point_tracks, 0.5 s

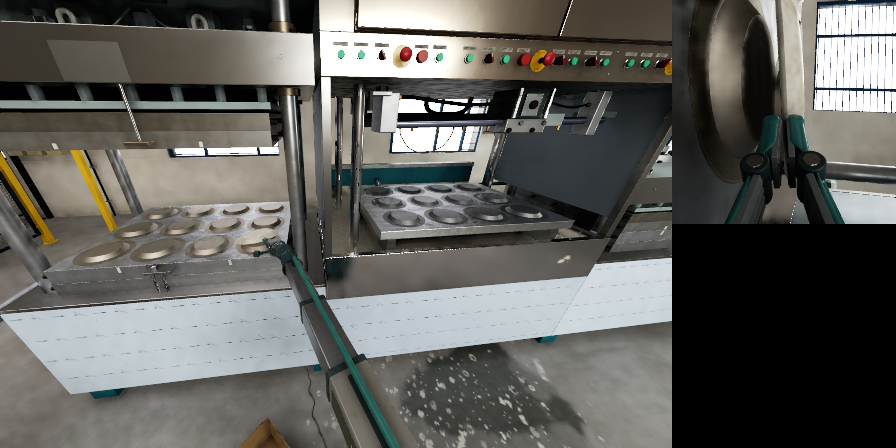R -354 88 1134, -63 -19 76, -10 -94 -32, 2. Base. Camera 1510, 0 -90 -43
0: (275.0, 246.9, 1.043)
1: (265.4, 242.4, 1.137)
2: (264.6, 238.4, 1.130)
base: (0.000, 0.000, 0.000)

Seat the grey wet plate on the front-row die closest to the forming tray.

0: (274.9, 251.5, 1.059)
1: (266.3, 249.3, 1.158)
2: (264.8, 242.8, 1.148)
